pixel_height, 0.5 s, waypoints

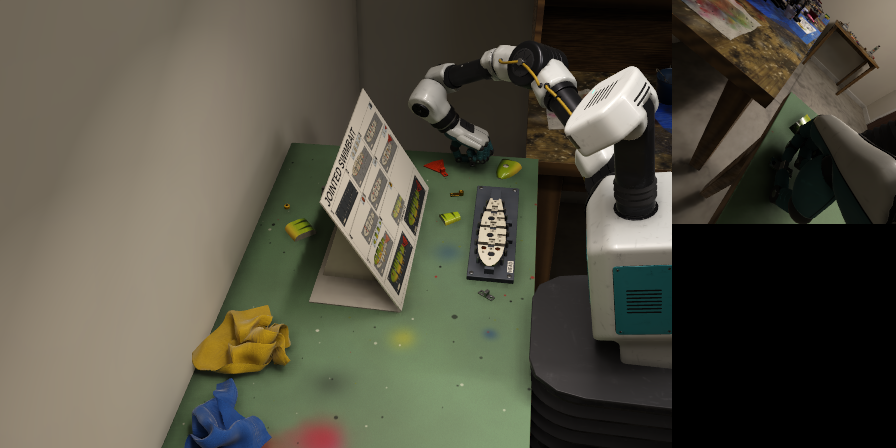R 273 1227 1737, 6 100 0, 99 -6 -14, 2, tips 18 33 106, 19 57 107, 6 43 73, -10 40 65, -22 39 58. Base. Camera 1226, -3 63 78, 100 5 0

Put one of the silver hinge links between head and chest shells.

R473160007500500500498t500503500i501497499m500500494r500500496l501501496
